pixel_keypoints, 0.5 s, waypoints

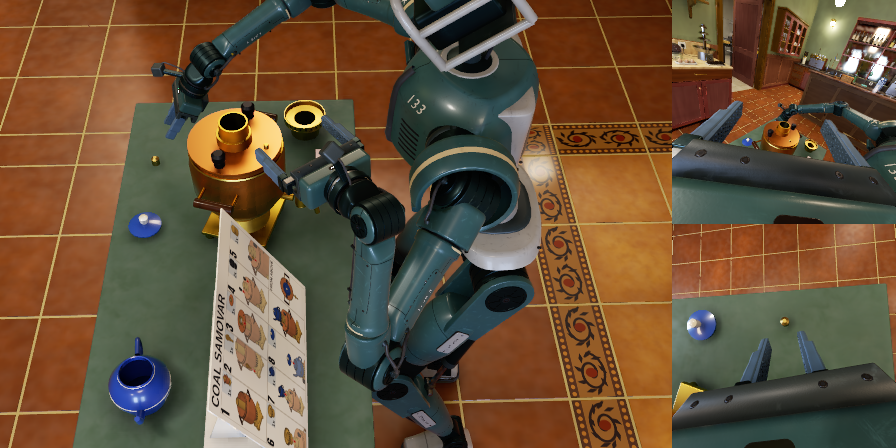R -382 -224 1959, -50 63 59, -20 -75 63, 38. L -62 -127 1293, -57 -58 58, 82 -46 35, 110. Base. Camera 1462, 0 -65 -76

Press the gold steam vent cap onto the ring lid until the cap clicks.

R350327522328393518326368518 L504439500 B500500500
